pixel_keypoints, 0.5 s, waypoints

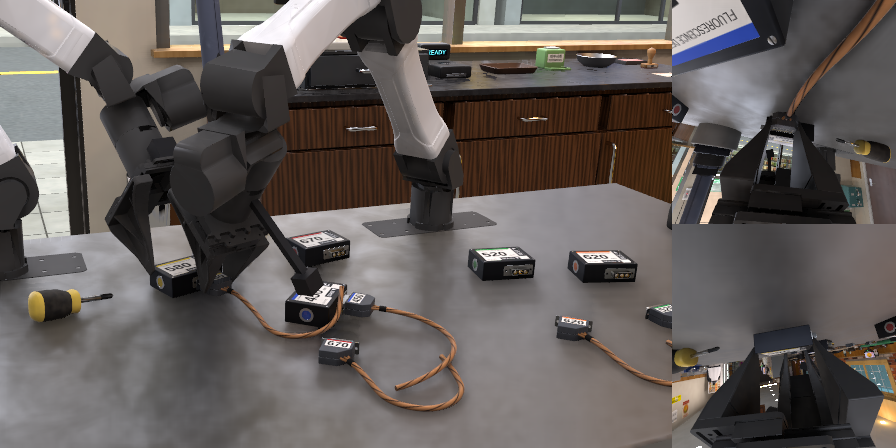R -194 41 985, 48 82 -30, 73 -19 66, 70. L -136 65 945, -43 60 68, -74 20 -64, 30. Camera 385, 3 -95 -32

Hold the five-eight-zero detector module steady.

R299430500311560504367539497 L420484497358588492405568502
